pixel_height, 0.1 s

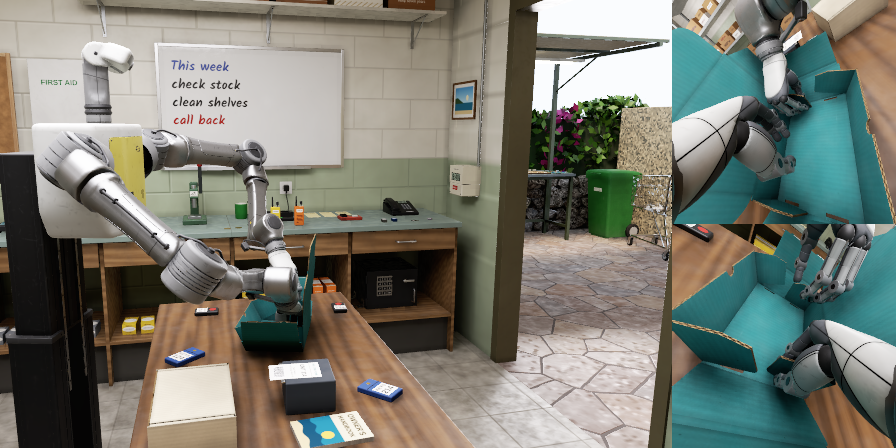R -138 600 1473, -4 100 -2, 23 3 97, 0, tips 17 40 134, 26 54 135, 7 54 133, -11 54 131. L -159 520 1617, 7 100 2, -49 2 87, 33, tips 16 -32 133, 24 -79 135, 6 -83 135, -11 -88 132. Base. Camera 619, 0 17 98, 100 0 0

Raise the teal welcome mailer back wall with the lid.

R286347005499500505500t502522492i497488495m500496498r500499499 L282296105499497499525t497518501i501492500m500494500r500500500 B500500500
